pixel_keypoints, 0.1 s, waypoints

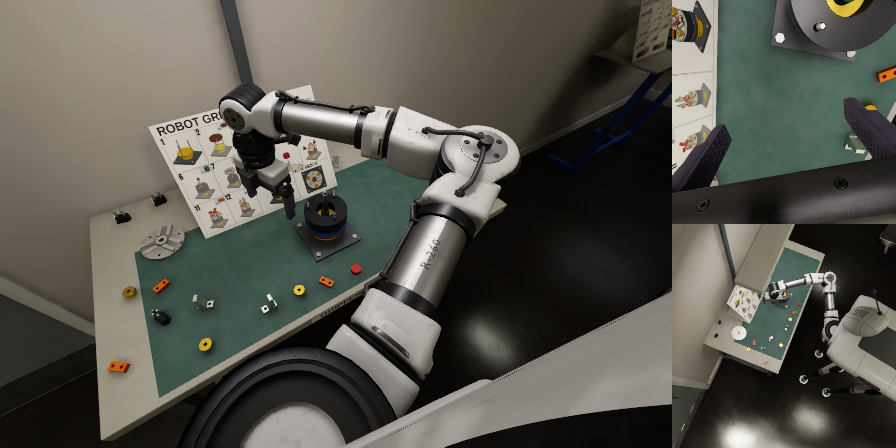R -150 -50 630, 0 63 77, 82 44 -37, 110. Base. Head -21 51. Camera 1467, 0 -63 -78

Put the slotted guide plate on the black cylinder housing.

R366426530367467525404502528 B500500500 E501500
